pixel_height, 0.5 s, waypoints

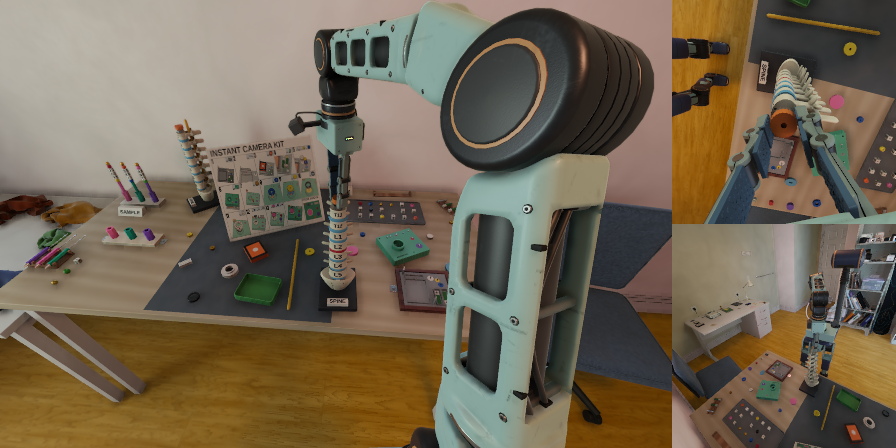R 6 336 518, 1 100 0, -42 0 91, 27. Base. Camera 702, 0 63 77, 100 0 0

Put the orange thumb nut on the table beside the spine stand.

R337194368500436500495 B500500500
